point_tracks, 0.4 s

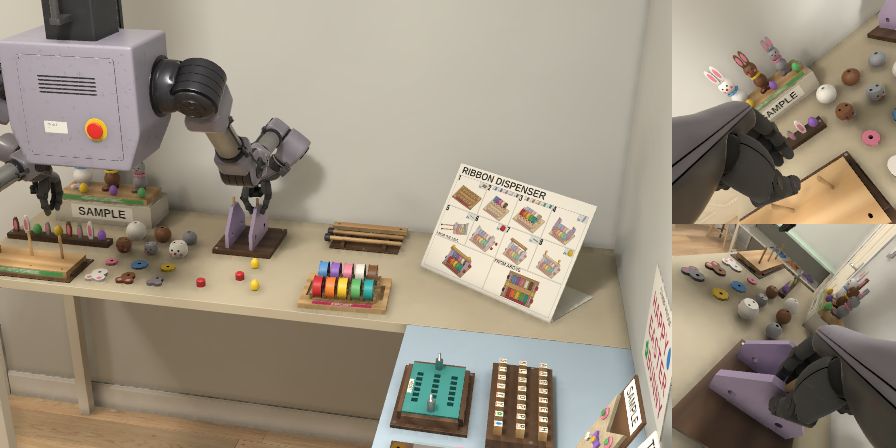R -224 -42 2441, -3 91 41, -98 -10 16, 14, tips 15 33 125, 22 62 125, 5 63 125, -11 40 66, -27 37 60. L -758 -43 2279, 0 92 40, -21 39 -90, 20, tips 15 -30 125, 22 -65 126, 5 -64 125, -11 -40 67, -27 -37 59. Base. Camera 1849, 0 -92 -40
0: (256.0, 168.8, 2.392)
1: (262.3, 208.9, 2.438)
2: (250.6, 207.8, 2.443)
3: (0.015, 0.033, 0.125)
4: (0.022, 0.062, 0.125)
5: (0.005, 0.063, 0.125)
6: (-0.011, 0.040, 0.066)
7: (-0.027, 0.037, 0.060)
10: (44.2, 164.4, 2.231)
11: (46.4, 209.8, 2.261)
12: (54.1, 204.1, 2.297)
13: (0.015, -0.030, 0.125)
14: (0.022, -0.065, 0.126)
15: (0.005, -0.064, 0.125)
16: (-0.011, -0.040, 0.067)
17: (-0.027, -0.037, 0.059)
base: (0.000, 0.000, 0.000)

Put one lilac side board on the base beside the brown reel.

0: (256.0, 168.8, 2.392)
1: (260.5, 208.7, 2.439)
2: (252.4, 207.9, 2.442)
3: (0.015, 0.037, 0.125)
4: (0.022, 0.058, 0.125)
5: (0.005, 0.055, 0.125)
6: (-0.011, 0.039, 0.066)
7: (-0.027, 0.037, 0.059)
10: (44.1, 164.4, 2.231)
11: (46.4, 209.8, 2.261)
12: (54.1, 204.1, 2.297)
13: (0.015, -0.029, 0.125)
14: (0.022, -0.064, 0.126)
16: (-0.011, -0.041, 0.066)
